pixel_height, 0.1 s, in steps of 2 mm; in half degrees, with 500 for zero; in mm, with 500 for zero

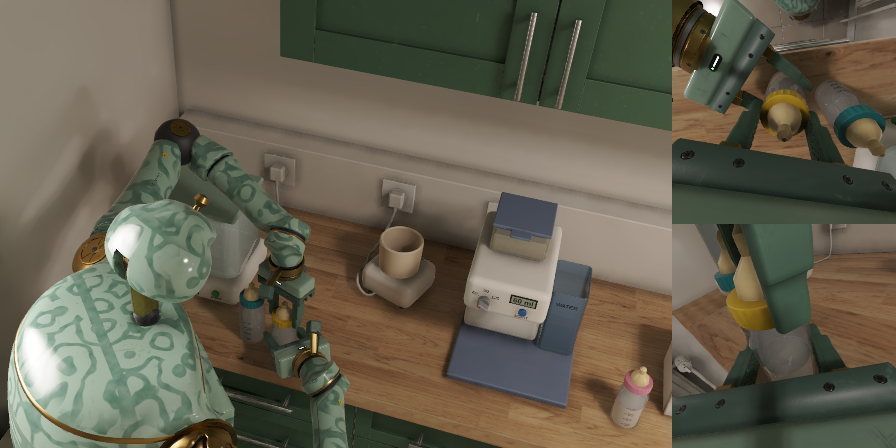R -57 1285 1249, -44 24 86, 89 0 46, 54. L -50 1221 1240, -1 100 1, -79 -1 62, 51. Camera 2249, 3 62 78, 100 -4 0

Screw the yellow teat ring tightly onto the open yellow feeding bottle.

R280332482499498500490 L284315513501516501490
